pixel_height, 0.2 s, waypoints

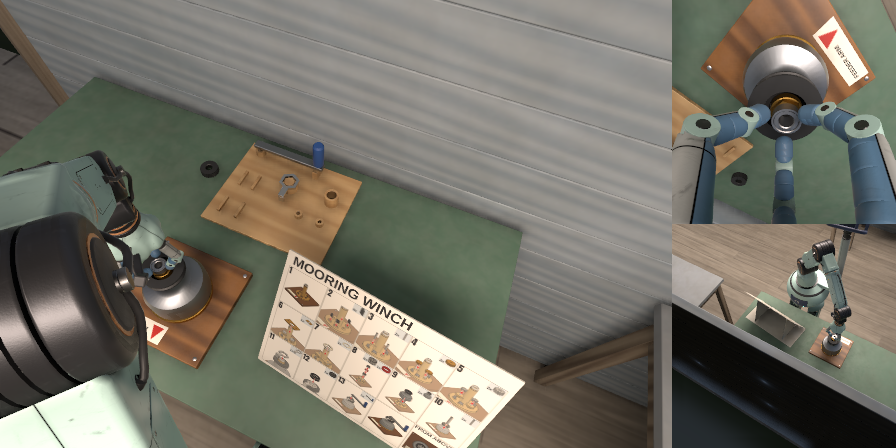R -315 682 315, 1 100 1, -99 1 11, 30, tips 0 -23 146, 20 12 146, -20 12 146. Base. Camera 867, 3 86 51, 100 -4 0

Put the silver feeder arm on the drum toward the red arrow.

R154258197500500500501t500499500i501500500m500500500 B500500500
